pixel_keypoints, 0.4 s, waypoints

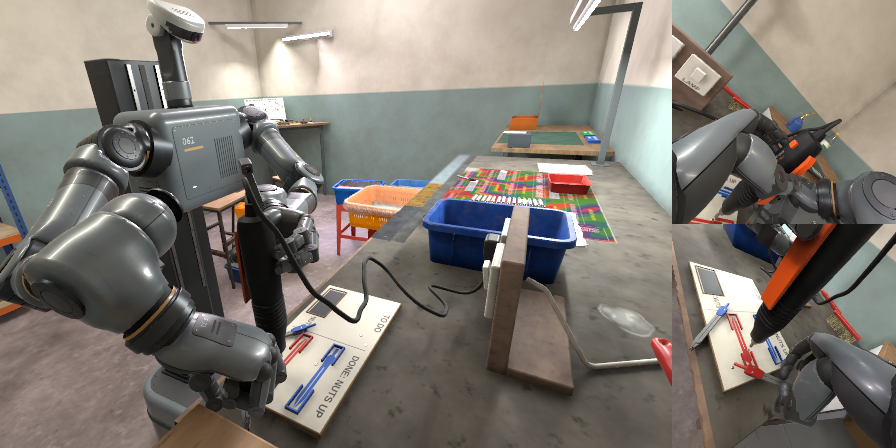R -101 205 390, 3 93 36, 99 -7 10, 0, tips 17 34 108, 24 53 110, 6 45 63, -14 42 57. L -87 37 411, -30 42 -86, -95 -3 32, 40, tips 17 -16 124, 26 -72 124, 6 -71 124, -13 -38 59. Base. Camera 370, -5 -93 -37

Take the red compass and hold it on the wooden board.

R397635501400768500422764502t501508496i499493495m500500500r500500500 L465487502411545497443548509t503473494i499512497m500514495r500500500 B500500500
